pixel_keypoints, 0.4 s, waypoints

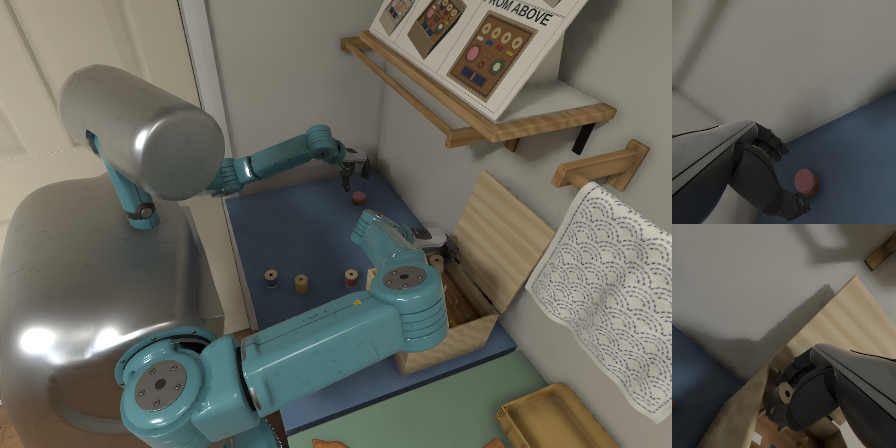R 230 87 929, 35 66 67, 90 -43 -5, 24, tips 15 28 124, 21 66 125, 4 69 125. L 61 -127 1193, 8 67 73, -71 56 -43, 61, tips 15 -9 124, 21 -85 125, 4 -85 125. Base. Camera 807, 2 -75 -67

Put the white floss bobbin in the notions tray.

R586508506590563505603554506t500513497i499493498m501494498 L517387500509447498530424502t500500500i500500500m500500500 B500500500
